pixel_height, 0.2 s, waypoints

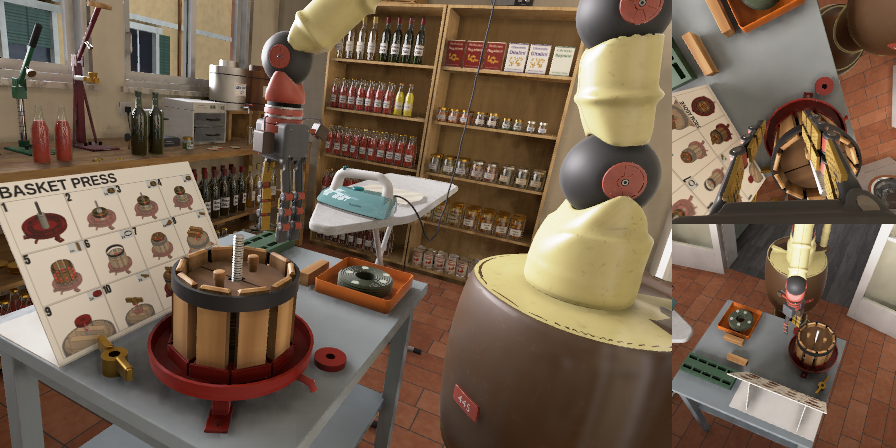R -82 236 749, 0 100 -1, 68 -1 -74, 59. Base. Camera 460, 3 29 96, 99 -11 0

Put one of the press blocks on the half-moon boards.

R285227200501528500540 B500500500
